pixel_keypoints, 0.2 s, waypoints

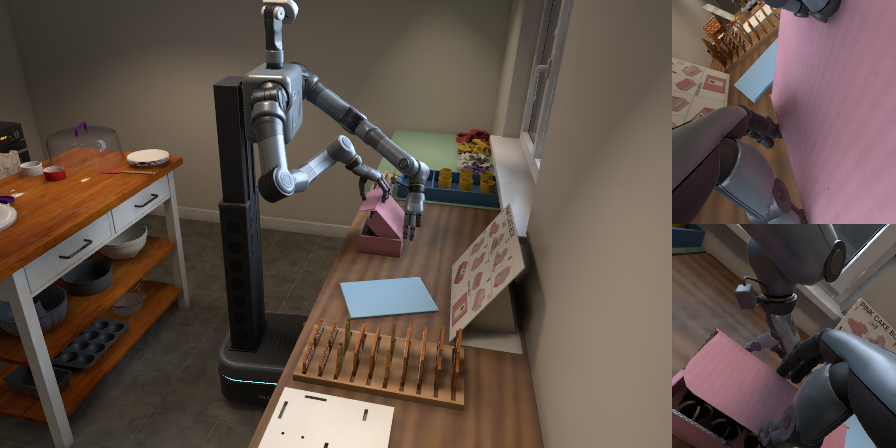R 138 -100 1851, 9 91 40, 97 1 -24, 56, tips 17 12 124, 27 83 125, 6 87 124, -16 89 121. L 272 19 1883, -2 90 44, 13 -43 89, 96, tips 17 12 122, 29 -106 123, 6 -107 125, -13 -40 67. Base. Camera 891, 2 -90 -44

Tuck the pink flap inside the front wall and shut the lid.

R536418503525465504550465502t500488499i501508500m500504500r500502500 L574462500571497497571515503t500501500i500501501m500500500r500500500 B500500500
